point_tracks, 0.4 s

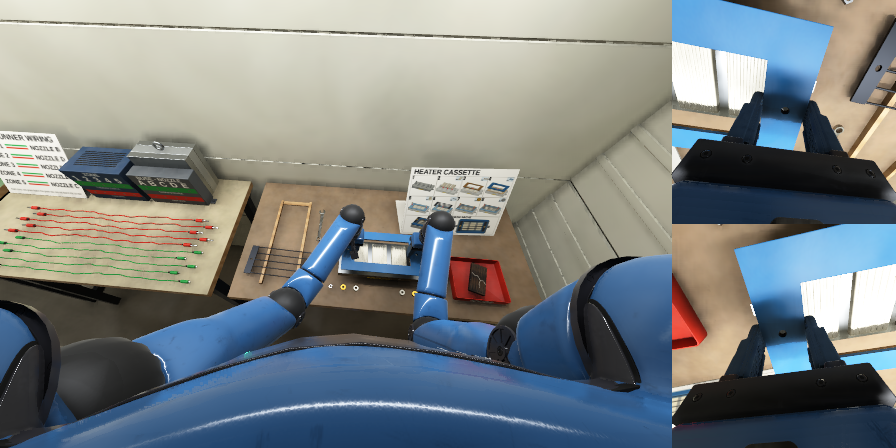R 310 115 861, -1 53 85, -100 -8 3, 49. L 50 96 873, 0 53 85, -100 -8 5, 49. Base. Camera 893, 0 -53 -85
0: (427.0, 238.2, 0.759)
1: (424.6, 253.7, 0.859)
2: (406.6, 252.1, 0.862)
10: (349.5, 232.3, 0.772)
11: (338.9, 246.9, 0.875)
12: (356.5, 248.4, 0.872)
base: (0.000, 0.000, 0.000)

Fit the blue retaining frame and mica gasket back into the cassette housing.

0: (423.2, 242.7, 0.789)
1: (420.4, 257.1, 0.889)
2: (405.8, 255.9, 0.891)
10: (348.3, 237.0, 0.800)
11: (339.6, 250.6, 0.903)
12: (353.9, 251.8, 0.901)
